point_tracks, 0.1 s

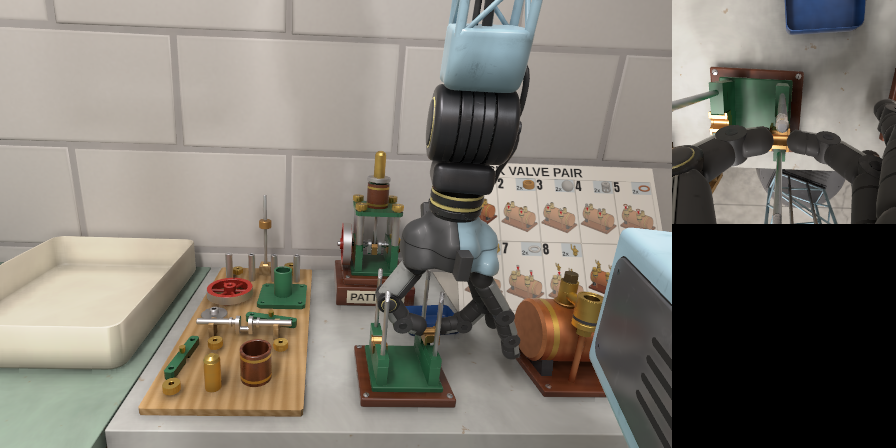R 132 144 553, -4 90 43, 100 3 4, 12, tips 0 -22 159, 30 97 176, 0 13 160, -30 97 176. Base. Camera 376, 4 -96 -29
0: (445.5, 251.9, 0.502)
1: (420.2, 328.4, 0.553)
2: (443.3, 328.8, 0.554)
3: (0.000, -0.022, 0.159)
4: (0.030, 0.097, 0.176)
5: (0.000, 0.013, 0.160)
6: (-0.030, 0.097, 0.176)
base: (0.000, 0.000, 0.000)

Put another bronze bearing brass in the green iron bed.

0: (446.1, 251.9, 0.503)
1: (424.3, 328.1, 0.554)
2: (438.8, 328.5, 0.555)
3: (0.000, -0.012, 0.154)
5: (0.000, 0.000, 0.152)
